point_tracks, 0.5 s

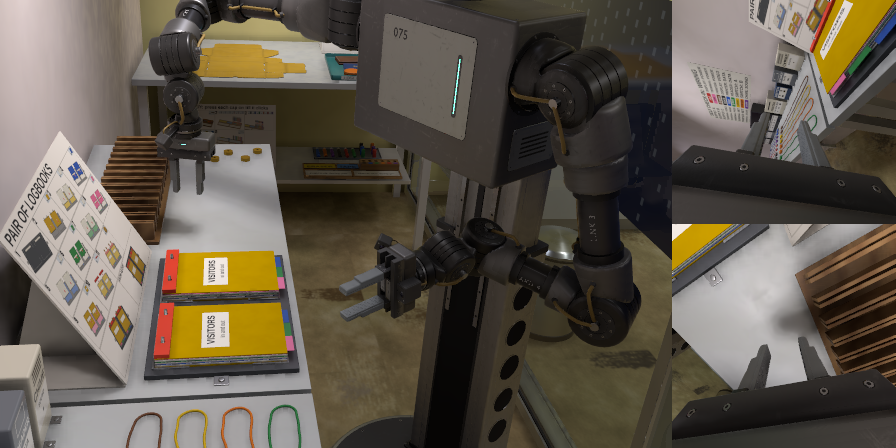R -315 -79 1585, -5 89 46, -99 -10 8, 40. L 21 123 1182, -82 31 -48, 3 86 50, 40. Base. Camera 1616, 5 -89 -46
0: (184.9, 132.8, 1.530)
1: (201.0, 187.3, 1.582)
2: (173.6, 184.6, 1.587)
10: (406.6, 274.5, 1.239)
11: (348.6, 315.6, 1.197)
12: (347.6, 285.0, 1.167)
base: (0.000, 0.000, 0.000)

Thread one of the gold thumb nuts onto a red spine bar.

0: (194.4, 115.9, 1.640)
1: (209.2, 168.0, 1.689)
2: (183.5, 164.1, 1.702)
10: (406.7, 274.4, 1.240)
11: (348.7, 315.5, 1.197)
12: (347.8, 284.9, 1.167)
